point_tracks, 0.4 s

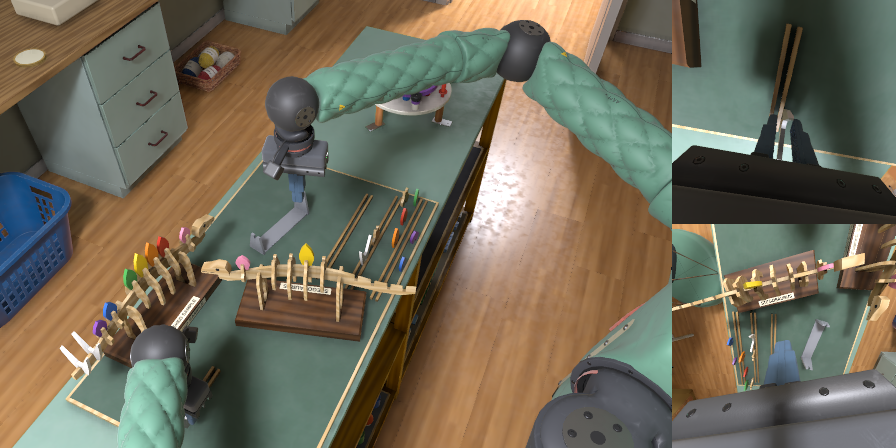R -72 -56 1132, 0 67 74, -99 -11 10, 0. L -270 340 1073, 0 68 74, 90 31 -29, 20. Camera 1069, 0 -68 -73
0: (294.0, 144.6, 1.044)
1: (302.3, 194.0, 1.131)
2: (291.9, 192.9, 1.133)
10: (171.4, 380.1, 0.985)
11: (194.3, 416.8, 1.067)
12: (175.8, 407.8, 1.079)

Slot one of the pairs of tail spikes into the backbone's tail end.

0: (294.0, 144.6, 1.044)
1: (302.3, 194.0, 1.131)
2: (292.0, 192.9, 1.133)
10: (171.3, 380.2, 0.985)
11: (189.5, 414.6, 1.070)
12: (180.3, 410.1, 1.076)
